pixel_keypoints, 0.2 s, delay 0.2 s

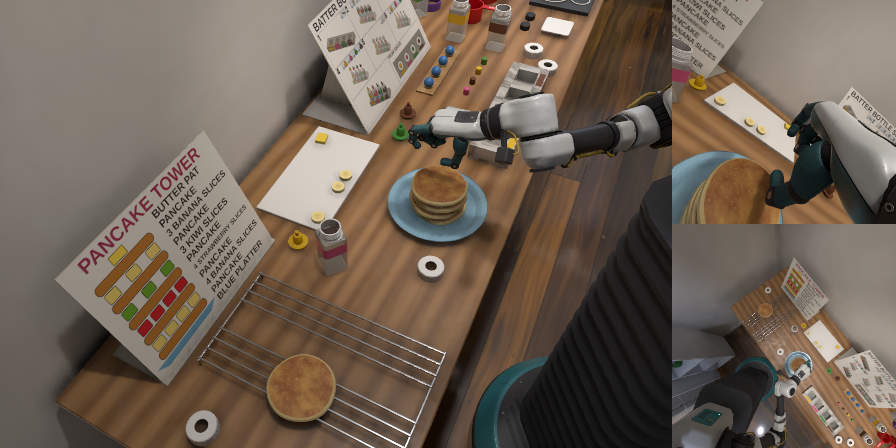R 186 -138 1079, -32 48 82, -87 -49 -6, 31, tips 16 15 109, 16 77 109, 7 43 74, -10 40 66, -21 39 60. Base. Camera 1760, -4 -63 -77

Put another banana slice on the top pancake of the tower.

R565339554558405546543396552t501510496i501495498m500500498r500500499l500500499 B500500500
